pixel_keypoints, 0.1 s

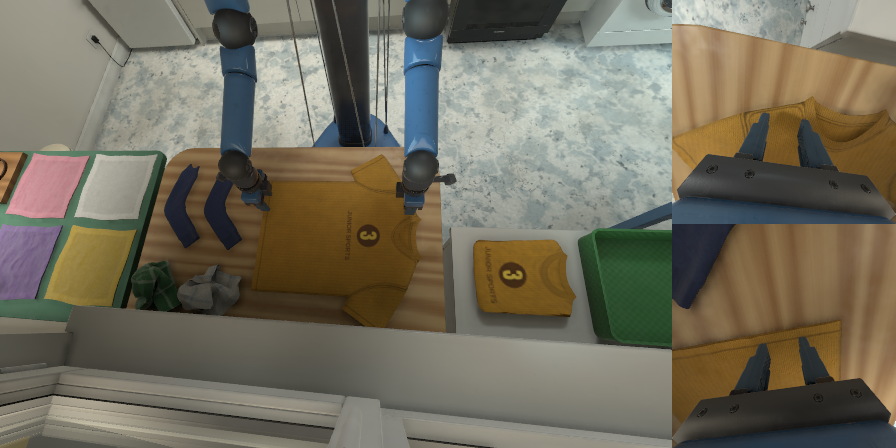R -222 -74 954, 12 31 94, 7 -95 31, 41. L 218 -60 894, 12 31 94, -7 95 -30, 41. Base. Camera 1028, -12 -32 -94

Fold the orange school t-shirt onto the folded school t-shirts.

R418444521430480519433455518 L576448523571487520571458520 B500500500
